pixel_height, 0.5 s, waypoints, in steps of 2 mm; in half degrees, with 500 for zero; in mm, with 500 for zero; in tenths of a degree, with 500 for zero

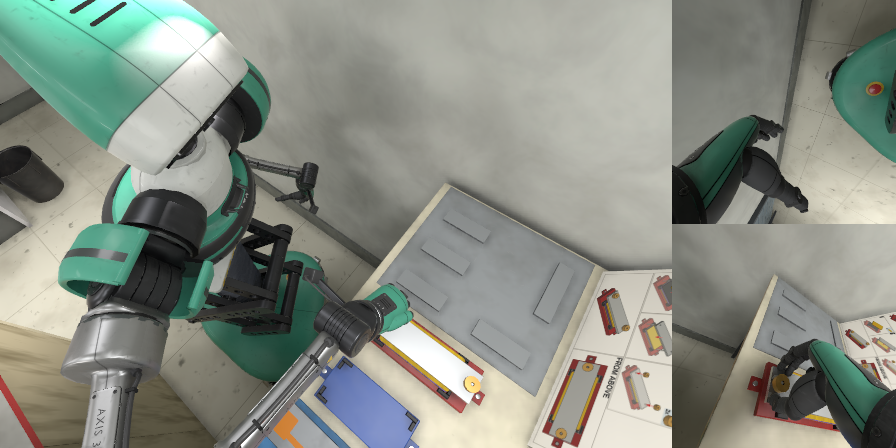R 64 660 178, 0 100 -1, 79 1 62, 36, tips 15 21 124, 24 72 125, 6 72 125, -10 40 65, -22 39 59. L -203 969 680, -80 60 9, -57 -69 -44, 96, tips 15 12 123, 21 -106 124, 4 -106 125, -13 -107 122, -28 -104 102. Base. Camera 1574, -3 86 51, 100 4 0

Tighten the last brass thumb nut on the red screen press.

R379313457501396501499t500500500i500500500m500500500r500500501l501500501 L290199302 B500500500
